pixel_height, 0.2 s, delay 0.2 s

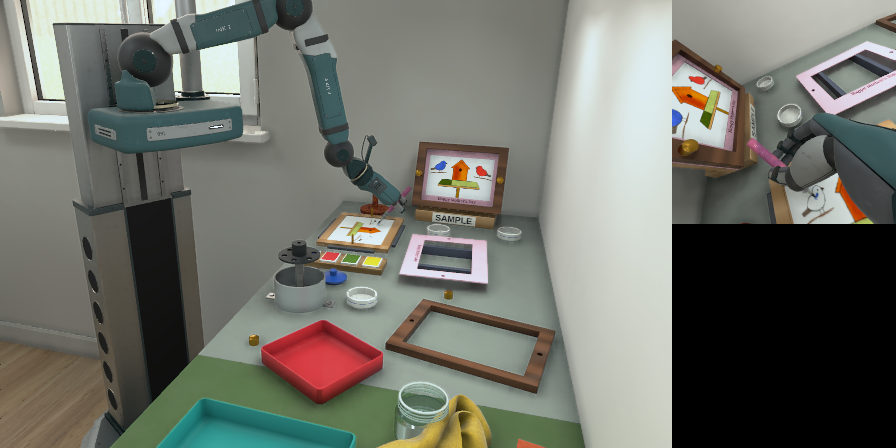R 169 436 1409, 39 56 73, 62 43 -66, 10, tips 15 34 124, 24 58 125, 6 59 125. Base. Camera 507, 0 34 94, 100 0 0

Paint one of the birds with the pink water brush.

R397200072500499500490t500505498i500498499m500498499 B500500500
